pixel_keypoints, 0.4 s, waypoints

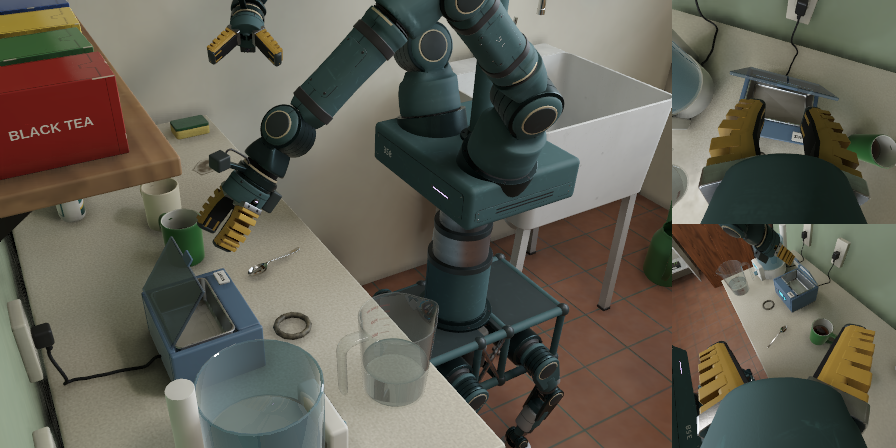R -181 -324 1360, 1 89 -47, -100 -2 -6, 87. L -189 13 1086, -59 80 10, -54 -48 69, 41. Camera 1687, -1 -84 -54

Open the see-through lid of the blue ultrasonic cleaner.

R411188500 L414429491360503489371529489
